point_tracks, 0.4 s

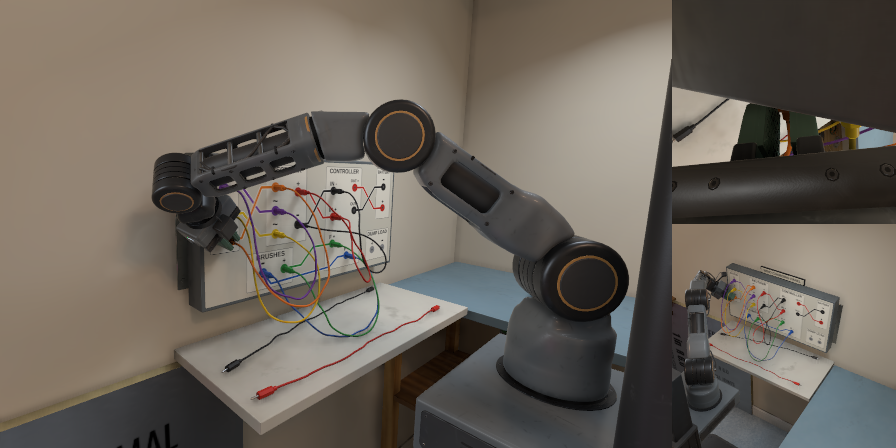R -216 29 732, 15 48 86, 48 -80 37, 12. Base. Camera 378, 3 -99 -15
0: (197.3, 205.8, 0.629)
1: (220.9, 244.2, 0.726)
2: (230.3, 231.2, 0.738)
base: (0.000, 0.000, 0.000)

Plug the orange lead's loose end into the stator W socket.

0: (197.6, 206.2, 0.630)
1: (219.0, 247.2, 0.726)
2: (232.8, 228.1, 0.742)
base: (0.000, 0.000, 0.001)
